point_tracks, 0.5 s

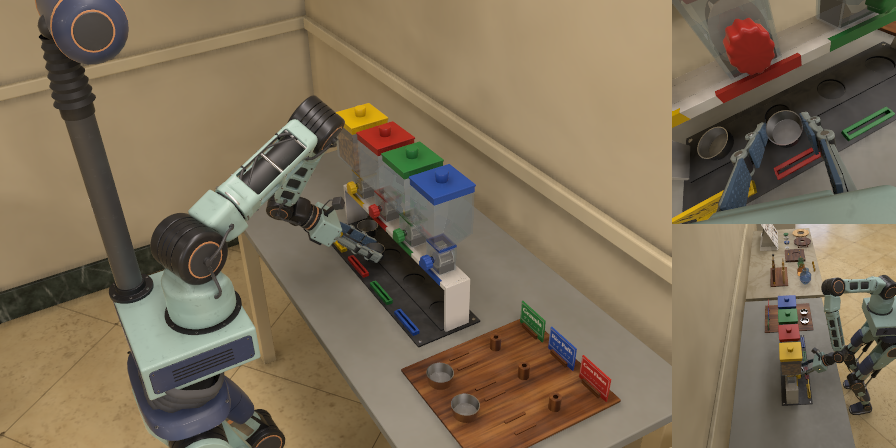R 90 62 1915, 80 41 45, 18 54 -82, 56. Base. Camera 1945, -8 -82 -57
0: (332.6, 228.3, 1.862)
1: (366.2, 238.8, 1.947)
2: (372.7, 255.3, 1.884)
base: (0.000, 0.000, 0.000)

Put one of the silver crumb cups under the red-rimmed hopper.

0: (349.2, 225.4, 1.881)
1: (381.9, 236.1, 1.964)
2: (388.6, 251.8, 1.904)
